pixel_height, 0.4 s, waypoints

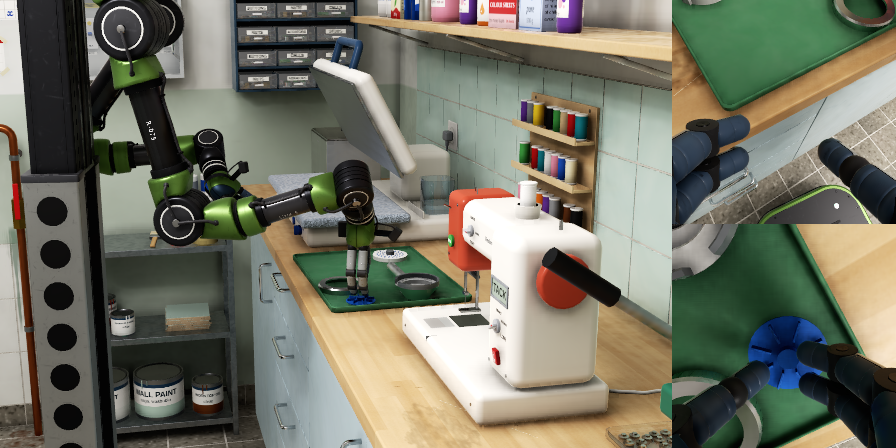R 47 582 1876, 0 100 0, -23 0 -97, 18, tips 0 -18 146, 12 17 147, -12 17 147. L -195 523 2180, 65 71 -28, -40 0 -92, 44, tips 0 31 146, 12 -30 147, -12 -30 147. Base. Camera 621, 0 23 97, 100 1 0

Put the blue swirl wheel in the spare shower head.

R360290026500500500501t500500500i500500500m500500500 L254222099500500500501t500500500i500500500m500500500 B500500500
